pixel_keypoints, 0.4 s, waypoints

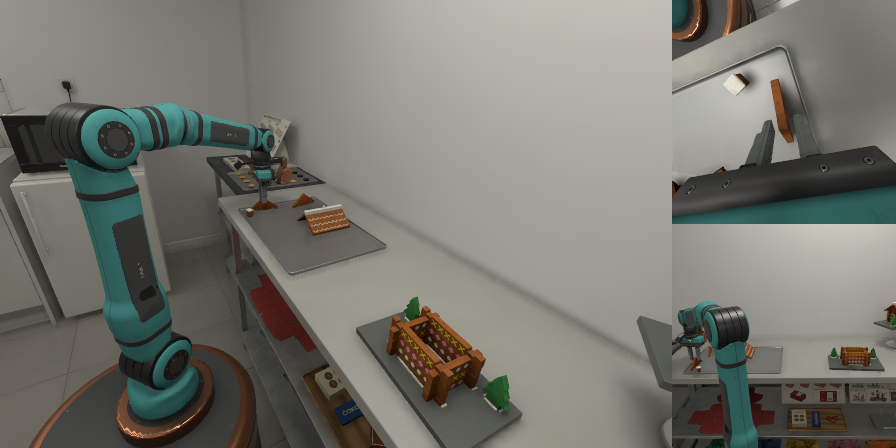R -284 -100 1180, -5 91 42, -42 -40 81, 28. Camera 473, 5 -91 -42

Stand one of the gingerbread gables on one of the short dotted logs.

R425420503
